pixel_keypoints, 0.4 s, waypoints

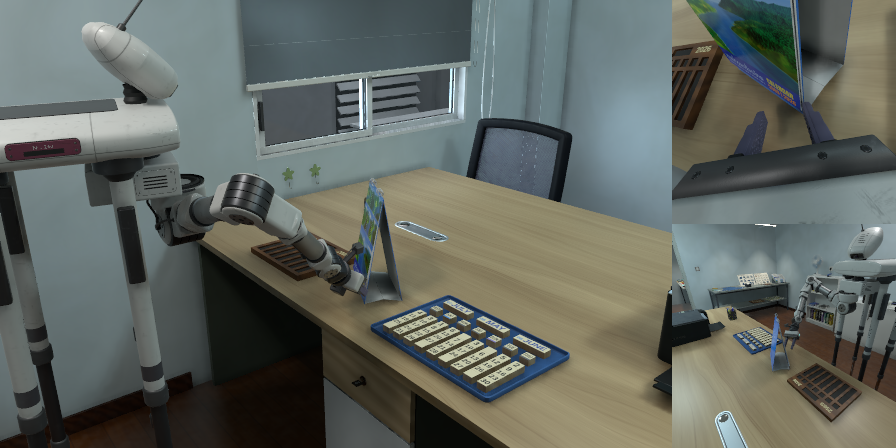R 53 179 1743, 35 38 86, 83 29 -47, 50. Base. Camera 1558, -3 -94 -34

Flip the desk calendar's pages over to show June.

R499573501505588500524598502 B500500500
